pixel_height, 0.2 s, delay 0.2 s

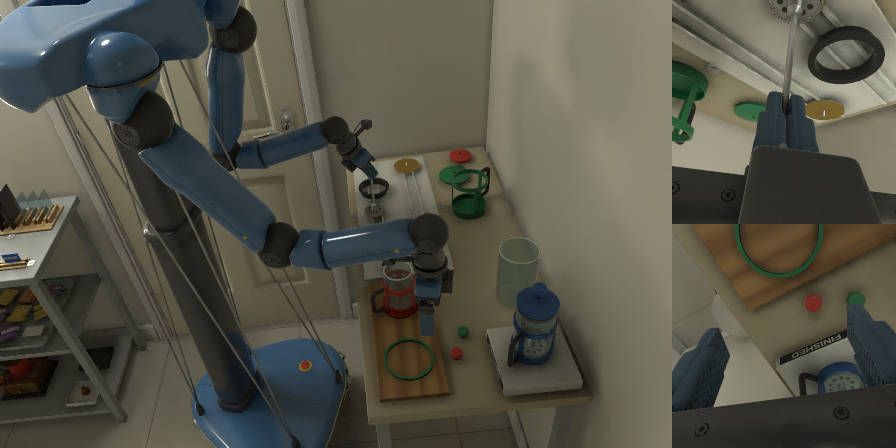R 89 944 826, 0 100 0, 27 0 96, 94. L -14 981 1421, 38 88 29, -60 -1 80, 5. Base. Camera 1136, -8 63 77, 99 12 0

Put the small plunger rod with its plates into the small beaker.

R430311193 L369162191500500500495 B500500500
